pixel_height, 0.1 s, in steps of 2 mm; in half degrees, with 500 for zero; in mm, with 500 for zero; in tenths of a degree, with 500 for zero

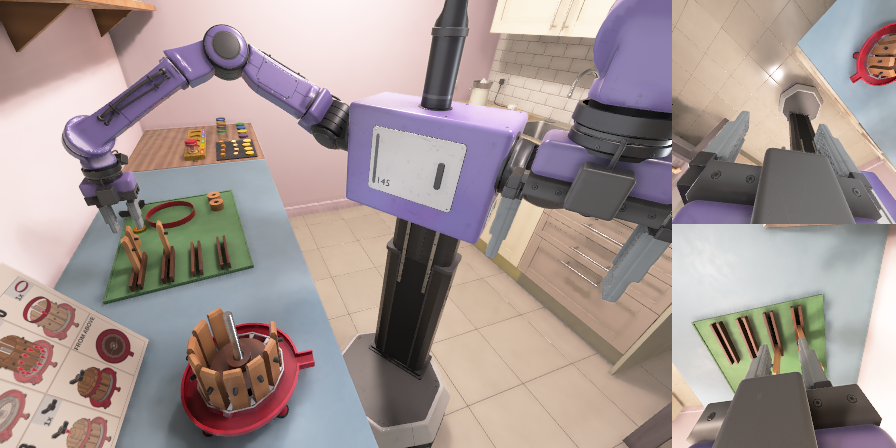R -495 416 603, 1 100 0, -93 1 -37, 40. L 223 201 235, 0 100 0, -81 0 58, 94. Base. Camera 1468, 1 56 83, 100 -2 0

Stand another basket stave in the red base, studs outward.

R118222517500498501500 L549261633500500500500 B500500500
